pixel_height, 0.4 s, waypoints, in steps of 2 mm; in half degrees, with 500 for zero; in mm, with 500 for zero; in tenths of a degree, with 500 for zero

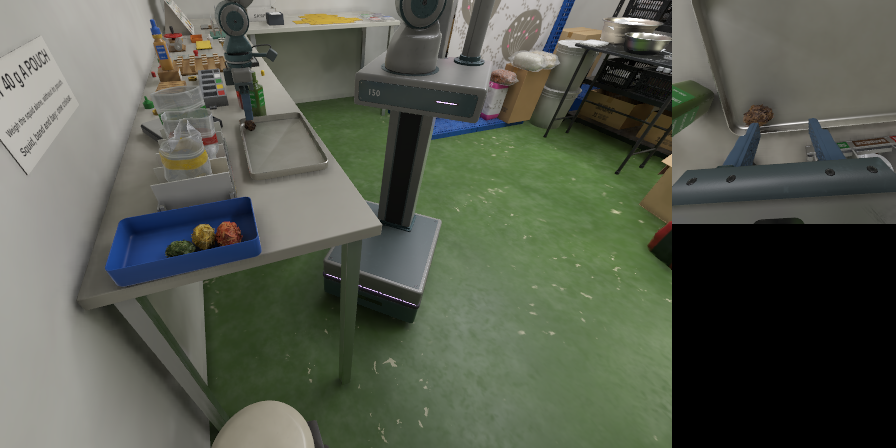R -254 340 880, -1 100 -1, 29 -1 -96, 59. Base. Camera 1236, 0 66 75, 100 0 0

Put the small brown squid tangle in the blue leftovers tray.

R246108443502500499500 B500500500
